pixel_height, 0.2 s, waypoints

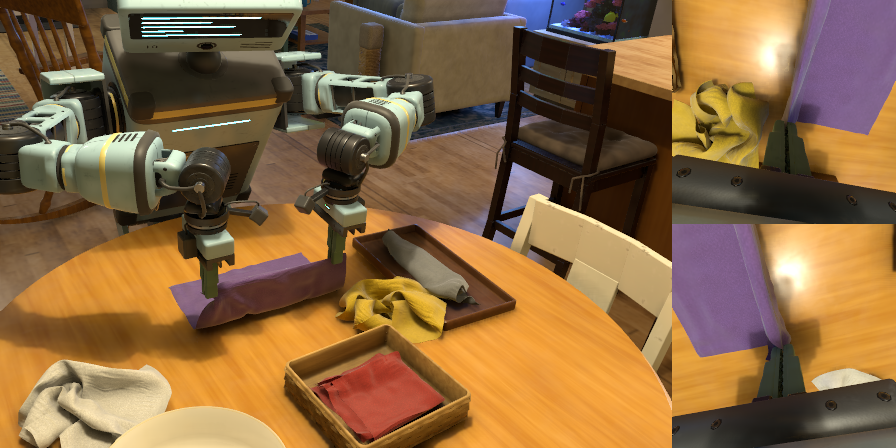R -181 622 928, -1 100 2, 51 2 -86, 2. L 29 621 1054, -2 100 3, -50 -3 86, 2. Base. Camera 717, 2 47 88, 100 -5 0

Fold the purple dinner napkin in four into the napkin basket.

R204284094499499499501 L329250095498499498501 B500500500
